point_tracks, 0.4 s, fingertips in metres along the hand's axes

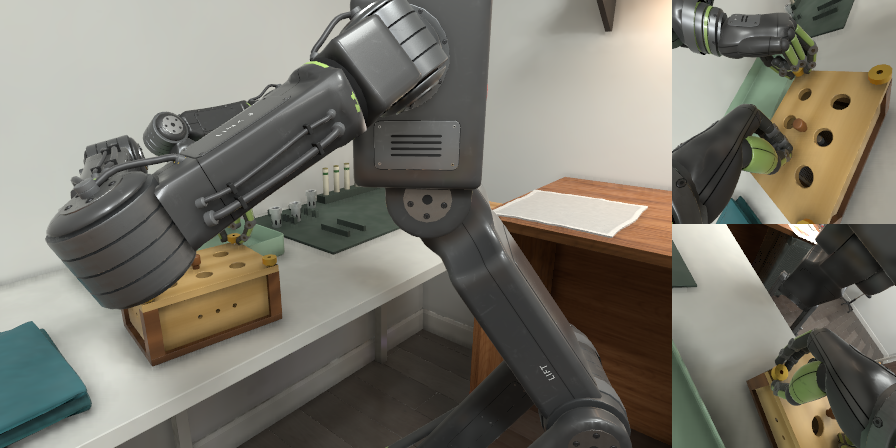R -199 22 944, 4 95 31, 97 5 -25, 21, tips 15 30 125, 24 66 126, 6 65 126, -10 40 66, -22 39 59. L -275 71 812, 3 95 32, 5 32 -95, 0, tips 12 -43 123, 18 -50 125, 4 -48 124, -10 -43 56, -22 -41 51. Base. Camera 1192, -3 -95 -31
0: (225.0, 173.3, 0.906)
1: (221.9, 234.0, 0.949)
2: (241.2, 235.1, 0.939)
3 thumb: (0.015, 0.030, 0.125)
4 index: (0.024, 0.066, 0.126)
5 middle: (0.006, 0.065, 0.126)
6 ring: (-0.010, 0.040, 0.066)
7 little: (-0.022, 0.039, 0.059)
10: (158.2, 196.0, 0.773)
11: (167.3, 268.4, 0.803)
12: (170.5, 263.5, 0.822)
13 thumb: (0.012, -0.043, 0.123)
14 index: (0.018, -0.050, 0.125)
15 middle: (0.004, -0.048, 0.124)
16 ring: (-0.010, -0.043, 0.056)
17 little: (-0.022, -0.041, 0.051)
base: (0.000, 0.000, 0.000)

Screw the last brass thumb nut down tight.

0: (224.7, 173.5, 0.907)
1: (226.1, 234.1, 0.949)
2: (236.3, 235.1, 0.941)
3 thumb: (0.016, 0.043, 0.121)
4 index: (0.023, 0.059, 0.124)
5 middle: (0.006, 0.059, 0.123)
6 ring: (-0.010, 0.040, 0.063)
7 little: (-0.021, 0.040, 0.057)
10: (158.5, 199.8, 0.775)
11: (167.4, 272.2, 0.803)
12: (170.6, 267.3, 0.822)
13 thumb: (0.018, -0.068, 0.111)
14 index: (0.019, -0.037, 0.119)
15 middle: (0.005, -0.038, 0.118)
16 ring: (-0.011, -0.043, 0.056)
